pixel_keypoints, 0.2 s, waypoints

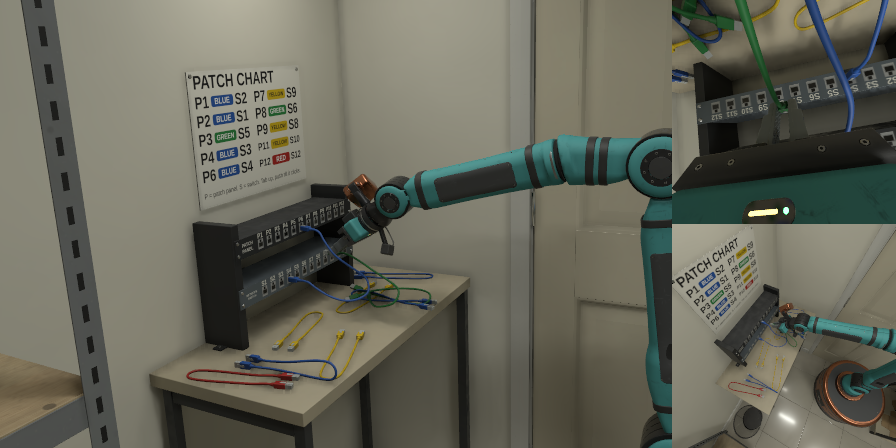R -2 64 1666, -63 56 54, -52 23 -83, 13. Camera 599, -6 -97 -23

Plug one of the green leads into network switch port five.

R542464503512504500508507507
